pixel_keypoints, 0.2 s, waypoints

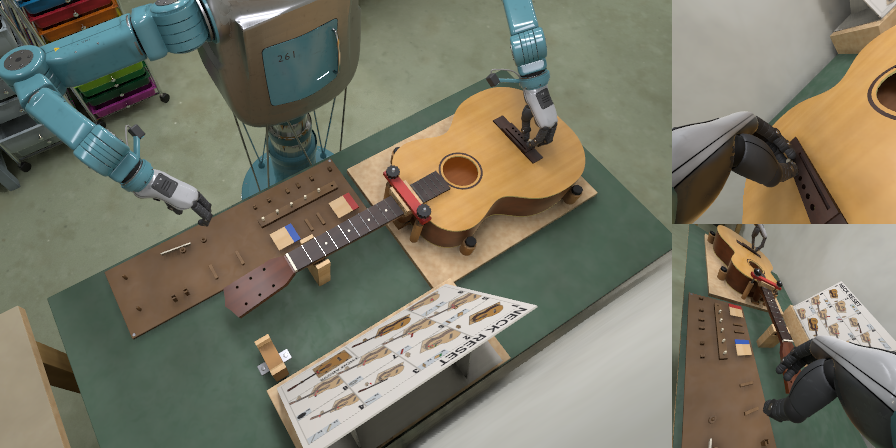R -302 -21 1000, 0 45 89, 95 29 -14, 41, tips 15 19 125, 24 74 126, 6 74 125. L 471 -207 1172, 5 49 87, -52 -73 45, 5, tips 15 -37 124, 24 -57 125, 6 -57 125. Base. Camera 1089, 0 -45 -89

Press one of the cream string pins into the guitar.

R338438500t500500500m500500499 L707320500687365501696378498t500502500i500499500m500498500 B500500500
